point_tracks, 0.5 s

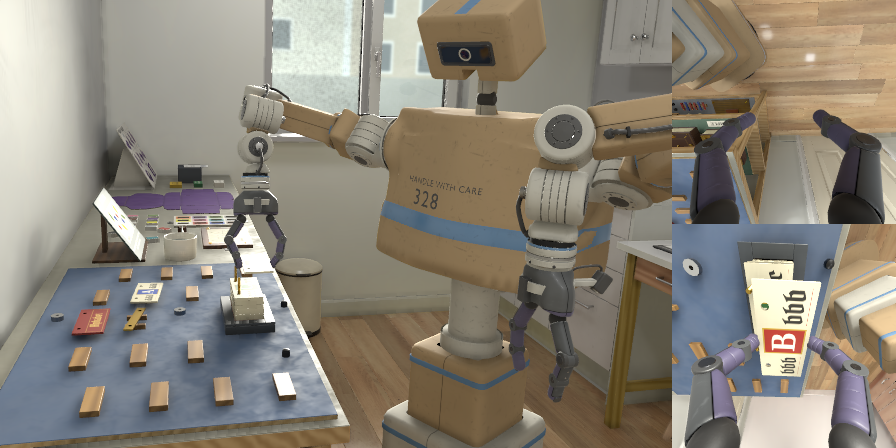R -166 78 1331, 1 100 5, 97 -2 23, 53, tips 0 -36 146, 0 34 146. L 261 195 831, -4 97 22, 24 22 -94, 68, tips 0 43 146, 0 -42 147. Base. Camera 518, 3 -97 -22
0: (254.8, 202.6, 1.325)
1: (237.7, 260.8, 1.322)
2: (273.1, 259.7, 1.339)
3: (0.000, -0.036, 0.146)
4: (0.000, 0.034, 0.146)
10: (545.9, 285.1, 0.804)
11: (554.8, 388.9, 0.789)
12: (518.4, 358.7, 0.872)
13: (0.000, 0.043, 0.146)
14: (0.000, -0.042, 0.147)
base: (0.000, 0.000, 0.000)

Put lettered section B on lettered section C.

0: (255.4, 203.0, 1.335)
1: (242.3, 260.6, 1.335)
2: (270.3, 259.6, 1.349)
3: (0.000, -0.029, 0.145)
4: (0.000, 0.025, 0.145)
10: (545.7, 285.5, 0.804)
11: (554.8, 389.4, 0.789)
12: (518.3, 359.0, 0.872)
13: (0.000, 0.042, 0.146)
14: (0.000, -0.043, 0.147)
